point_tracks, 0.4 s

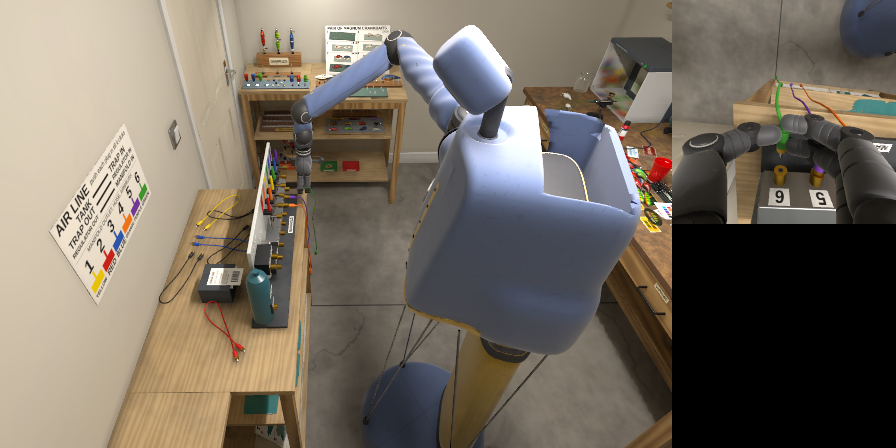R -139 -153 1847, -4 75 66, 6 66 -75, 1, tips 0 -14 159, 15 5 161, -15 12 161. Base. Camera 2076, 0 -73 -69
0: (302.5, 164.6, 1.768)
1: (302.9, 186.4, 1.855)
2: (302.9, 189.3, 1.839)
3: (0.000, -0.014, 0.159)
4: (0.015, 0.005, 0.161)
5: (-0.015, 0.012, 0.161)
base: (0.000, 0.000, 0.000)

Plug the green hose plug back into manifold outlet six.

0: (302.5, 164.6, 1.768)
1: (302.8, 186.5, 1.854)
2: (302.9, 189.3, 1.839)
3: (0.000, 0.000, 0.150)
4: (0.015, -0.007, 0.154)
5: (-0.015, 0.000, 0.154)
